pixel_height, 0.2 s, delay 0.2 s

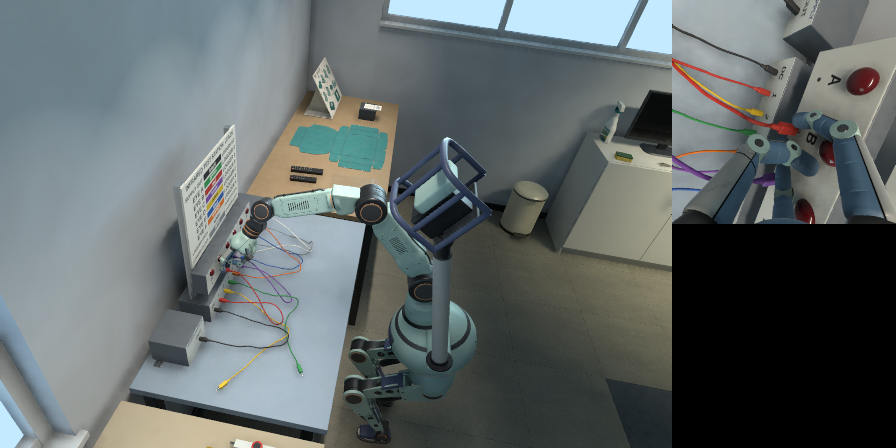R -264 1076 1098, -46 85 -27, -88 -38 29, 29, tips 0 27 106, 18 9 145, -18 9 145. Base. Camera 1236, 6 61 79, 100 -10 0

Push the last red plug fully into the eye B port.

R228267161500500500498t500499499i499500502m502500502
